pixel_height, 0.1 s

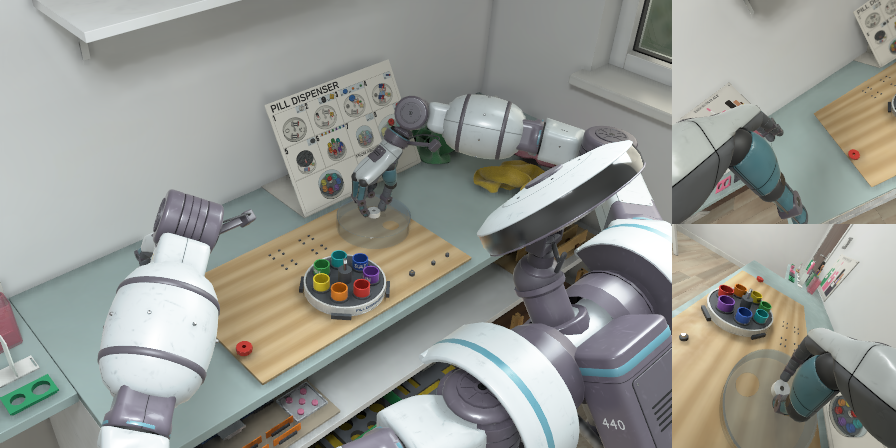R 89 1079 1530, 0 100 -1, -89 0 -46, 13, tips 22 33 153, 23 78 155, 9 54 89. L -268 860 968, 0 100 0, 65 0 -76, 119, tips 22 14 152, 30 -130 154, 6 -130 154. Base. Camera 1147, 0 59 80, 100 0 0

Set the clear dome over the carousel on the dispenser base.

R372202085500500500487t501515497i502488497m500500496 L177292288 B500500500
